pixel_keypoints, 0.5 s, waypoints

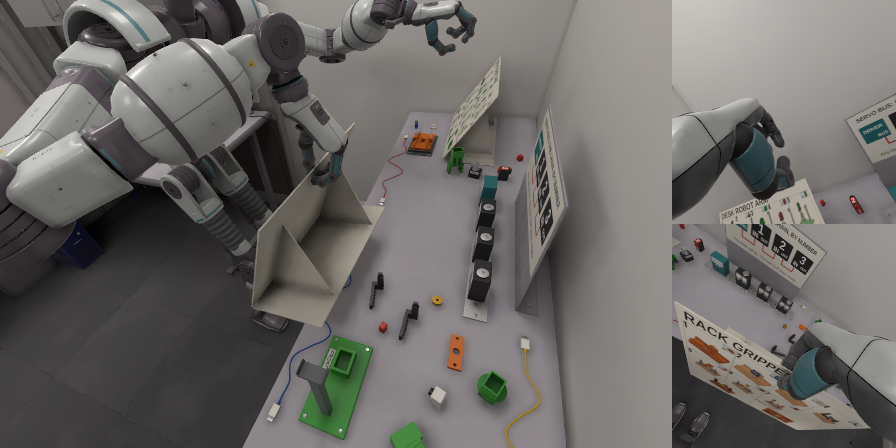R -48 -113 687, -26 60 76, 88 48 -8, 0, tips 21 54 151, 28 71 154, 6 72 153. L 370 -528 951, 65 65 40, -72 35 59, 7, tips 24 -38 133, 27 -78 135, 8 -54 93. Base. Camera 1483, -11 -73 -67

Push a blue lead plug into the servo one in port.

R415398417407462428415469428t504529485i501480492m501491496 L602179500618239500627230500t500500500i500500500m500500500 B500500500
